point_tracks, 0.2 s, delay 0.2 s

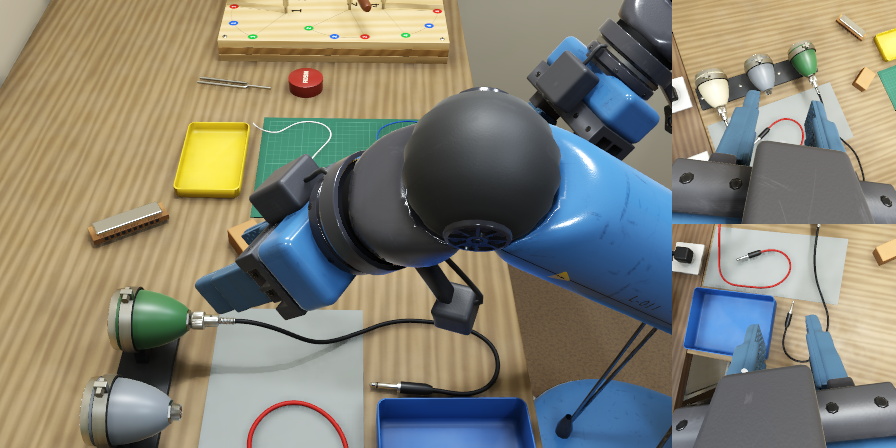R 147 -35 662, -61 69 39, -31 -66 68, 40. L -65 30 542, -61 25 75, 51 -60 61, 44. Base. Camera 709, 0 -72 -70
0: (611.9, 76.2, 0.615)
1: (523.1, 205.3, 0.642)
2: (491.2, 161.5, 0.683)
10: (347.6, 222.4, 0.451)
11: (267.6, 237.9, 0.561)
12: (213.8, 296.3, 0.522)
base: (0.000, 0.000, 0.000)

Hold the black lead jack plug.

0: (599.6, 118.4, 0.645)
1: (515.1, 240.2, 0.671)
2: (485.0, 196.2, 0.712)
10: (346.3, 268.6, 0.480)
11: (270.3, 274.7, 0.590)
12: (219.6, 332.7, 0.551)
